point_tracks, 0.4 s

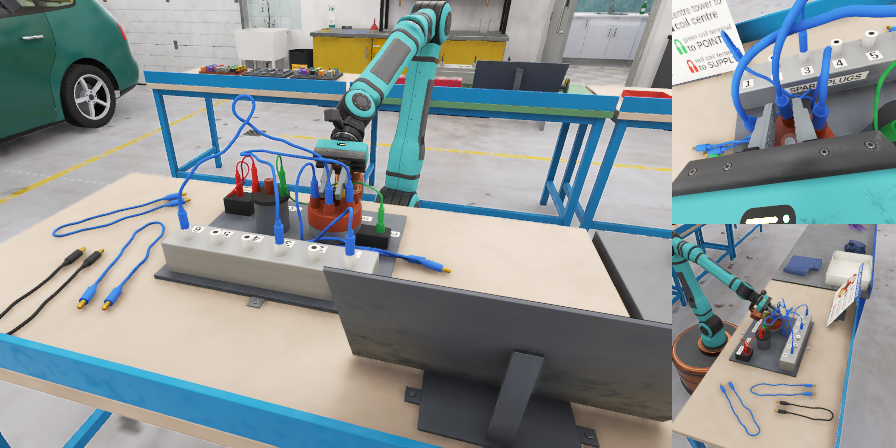R -11 -66 821, -23 85 -48, -97 -14 22, 23. Base. Camera 485, 0 -87 -50
0: (342.7, 146.3, 0.879)
1: (339.9, 191.8, 0.817)
2: (319.9, 189.4, 0.826)
base: (0.000, 0.000, 0.000)

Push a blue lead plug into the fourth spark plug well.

0: (346.1, 133.4, 0.896)
1: (343.6, 177.0, 0.834)
2: (324.0, 174.8, 0.843)
